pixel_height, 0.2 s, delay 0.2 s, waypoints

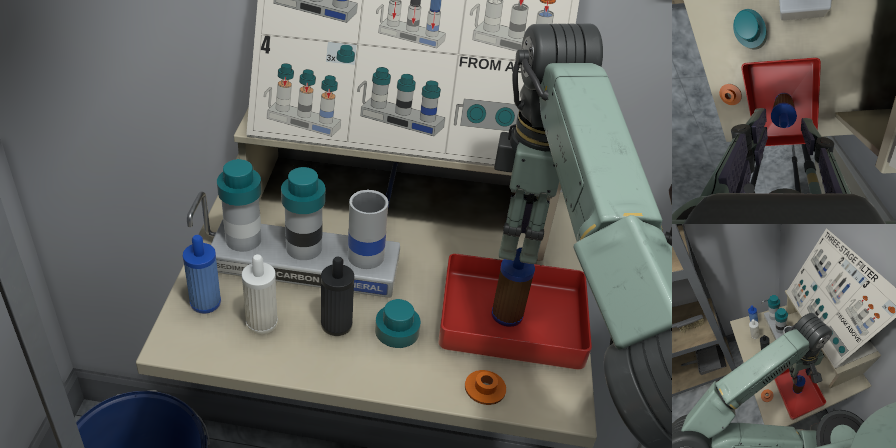R 241 638 735, 0 100 0, 26 0 97, 45. Base. Camera 791, 1 65 76, 100 -1 0

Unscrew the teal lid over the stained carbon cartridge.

R466198188500499500511 B500500500
